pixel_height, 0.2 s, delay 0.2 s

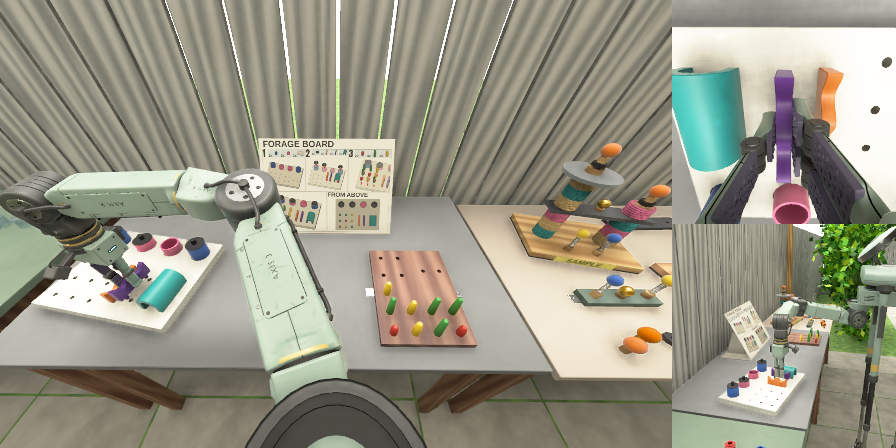R -500 480 325, 1 100 0, -98 1 18, 12. Base. Head 0 42. Camera 553, 0 67 74, 100 0 0

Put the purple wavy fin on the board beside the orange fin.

R130279070500500500488 B500500500 E501500
